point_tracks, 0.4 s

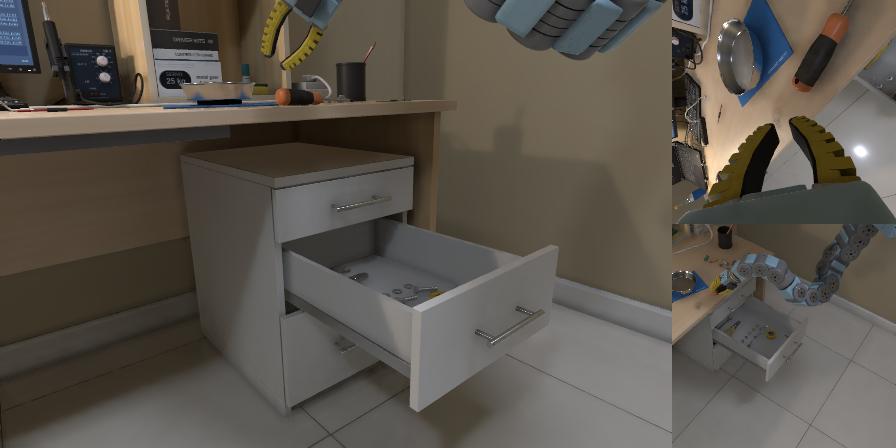R -100 -282 742, -57 67 48, 81 53 23, 18. Base. Camera 446, -2 -96 -28
0: (314.7, -6.7, 0.684)
1: (266.8, 51.0, 0.738)
2: (285.6, 64.8, 0.746)
base: (0.000, 0.000, 0.000)

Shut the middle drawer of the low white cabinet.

0: (349.0, 7.2, 0.610)
1: (295.0, 69.5, 0.670)
2: (312.9, 81.0, 0.683)
